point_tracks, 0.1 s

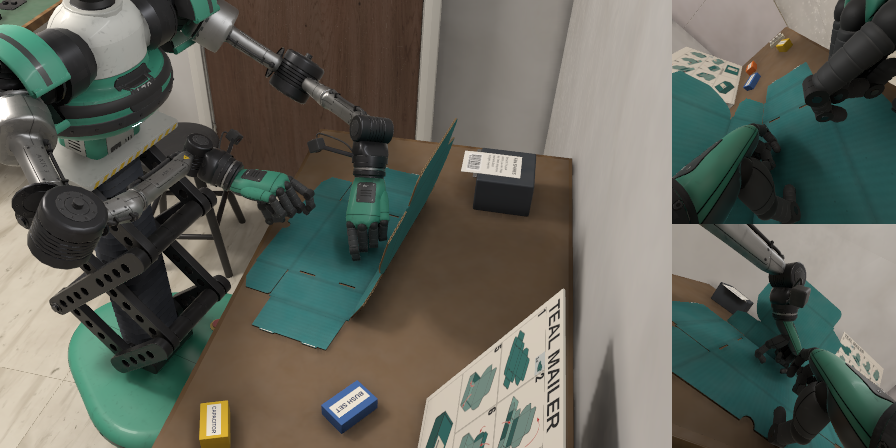R -75 -8 1318, 49 77 40, 81 -22 -55, 28, tips 15 17 107, 16 77 108, 6 43 75, -10 40 66, -21 39 60. L 42 45 1314, 3 78 62, 12 -62 78, 32, tips 15 -15 108, 15 -79 109, 6 -43 74, -10 -41 66, -21 -39 60. Base. Camera 861, -2 -78 -63
0: (261.7, 167.4, 1.270)
1: (285.7, 221.4, 1.332)
2: (305.4, 215.6, 1.305)
3: (0.015, 0.017, 0.107)
4: (0.016, 0.077, 0.108)
5: (0.006, 0.043, 0.075)
6: (-0.010, 0.040, 0.066)
7: (-0.021, 0.039, 0.060)
10: (357.2, 195.3, 1.240)
11: (358.8, 238.0, 1.334)
12: (356.2, 255.7, 1.294)
13: (0.015, -0.015, 0.108)
14: (0.015, -0.079, 0.109)
15: (0.006, -0.043, 0.074)
16: (-0.010, -0.041, 0.066)
17: (-0.021, -0.039, 0.060)
base: (0.000, 0.000, 0.000)

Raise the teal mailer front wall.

0: (262.7, 168.0, 1.269)
1: (285.3, 222.2, 1.332)
2: (305.4, 216.8, 1.306)
3: (0.016, 0.016, 0.107)
4: (0.016, 0.077, 0.107)
6: (-0.010, 0.040, 0.067)
10: (357.1, 201.4, 1.249)
11: (358.2, 242.2, 1.345)
12: (355.4, 261.4, 1.303)
13: (0.017, -0.013, 0.111)
14: (0.015, -0.083, 0.111)
15: (0.006, -0.043, 0.075)
17: (-0.021, -0.039, 0.059)
